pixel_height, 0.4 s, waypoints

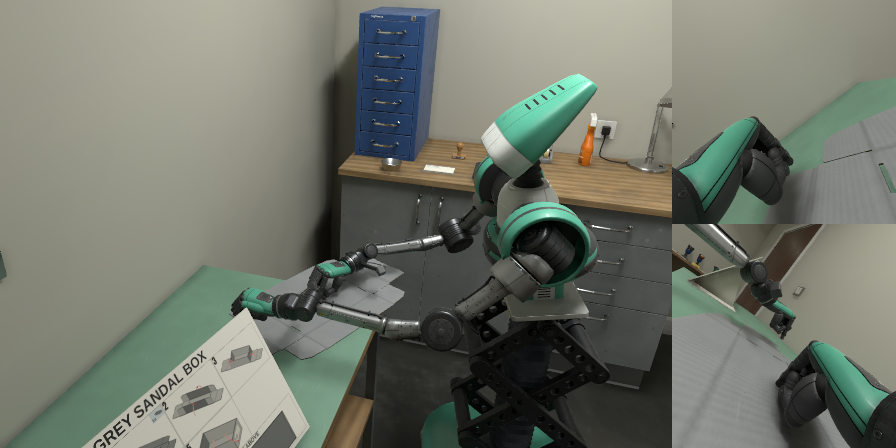R -37 914 1412, -49 77 -40, -60 -64 -48, 0, tips 21 44 81, 17 48 125, 6 43 74, -10 40 66, -22 39 60. L -235 872 1258, -56 80 21, 74 60 -29, 0, tips 21 -44 80, 18 -45 123, 6 -43 75, -10 -41 67, -22 -39 60. Base. Camera 926, 1 43 90, 100 -2 0

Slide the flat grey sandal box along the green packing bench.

R330301008500496500500t500500500i500499500m500500500r500500500l500500500 L240326020t500500500i500499500m500500500r500500501l500500500 B500499500
